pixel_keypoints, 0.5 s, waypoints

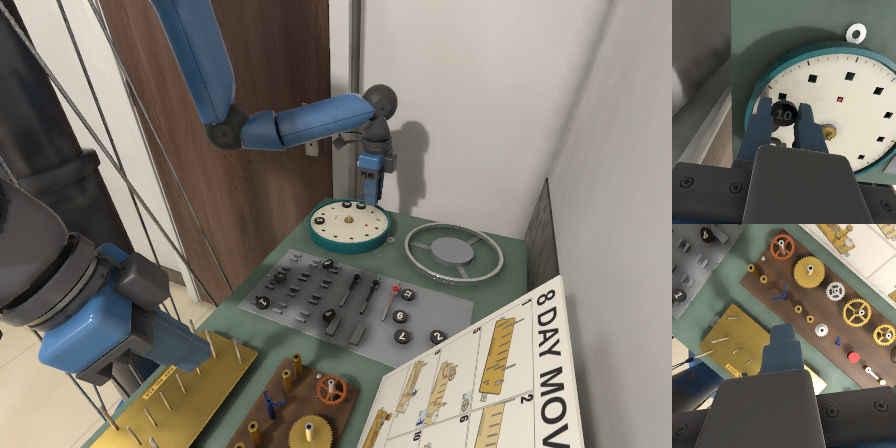R -142 127 331, 43 62 66, 43 50 -75, 0. L 92 -66 827, 1 83 56, -45 50 -74, 24. Base. Camera 477, -2 -83 -56

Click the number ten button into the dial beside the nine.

R244602500 L538403516535472527537466505 B500500500
